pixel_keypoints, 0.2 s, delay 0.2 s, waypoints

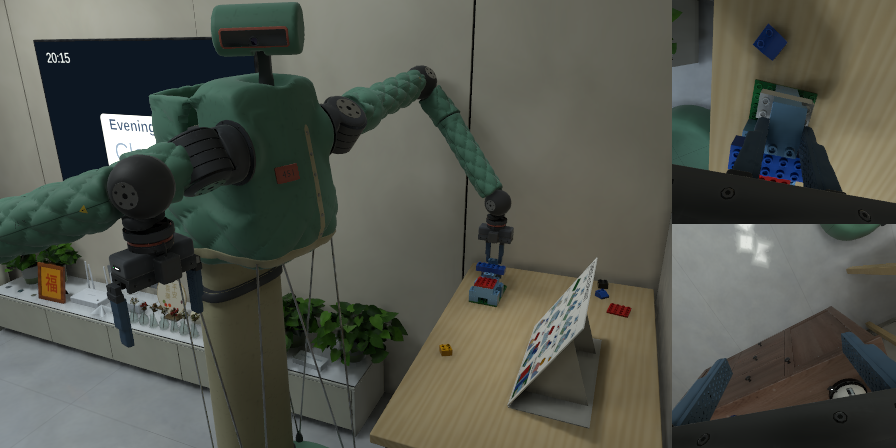R -258 144 868, 4 93 36, 65 -29 70, 110. L 555 122 2038, 4 93 36, 89 13 -44, 30. Base. Camera 970, -4 -93 -35

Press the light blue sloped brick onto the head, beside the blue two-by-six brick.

R315532500288669500362617500 L658504501661552502650550499 B500500500
